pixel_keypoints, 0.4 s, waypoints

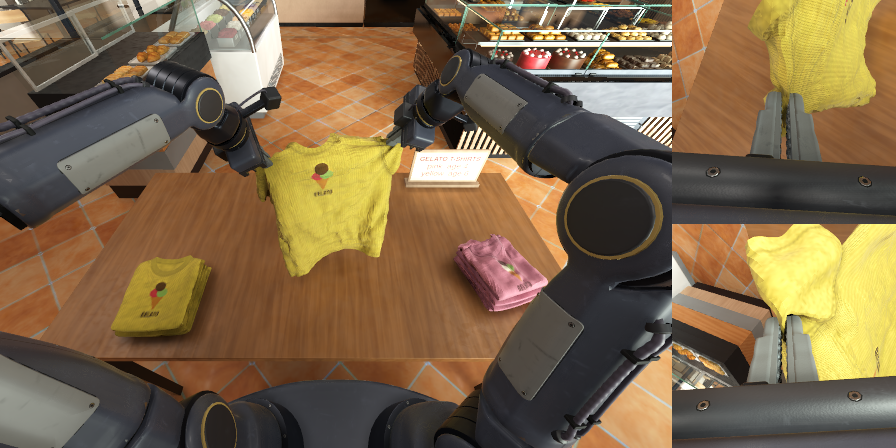R 130 -196 628, -34 11 93, -9 98 -15, 4. L -147 -132 564, 19 13 97, 37 91 -20, 4. Base. Head 0 49. Camera 1592, 0 -66 -75

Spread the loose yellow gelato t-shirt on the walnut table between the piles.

R612296359570333384569345388 L382294426421349446421336440 B500500500 E501500
